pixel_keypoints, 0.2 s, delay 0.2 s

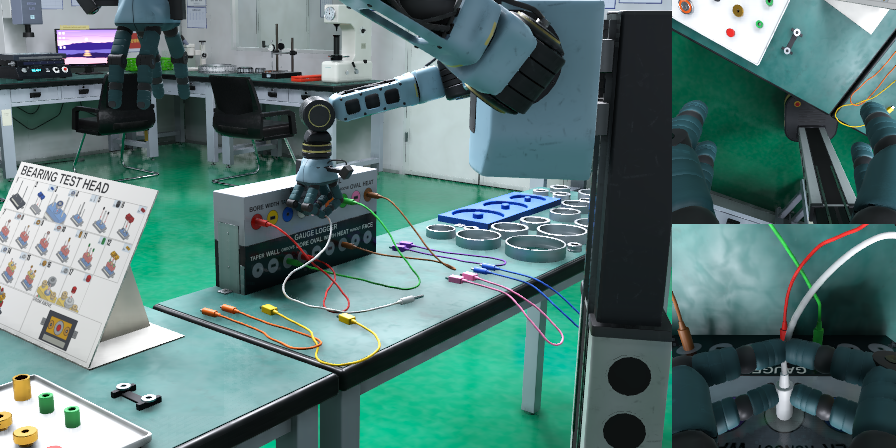R -39 -7 1749, -1 97 25, -64 18 -74, 0, tips 19 -5 108, 19 7 108, -19 11 107, -19 -11 107. L -236 -167 1084, 0 97 24, 20 -23 95, 112, tips 19 66 131, 19 -66 131, -19 -66 131, -19 66 131. Base. Camera 538, 0 -97 -24

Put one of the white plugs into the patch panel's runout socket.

R476407504480490505472494502t500511490i500483484m500484487r500516487 L311160500335298500294311500
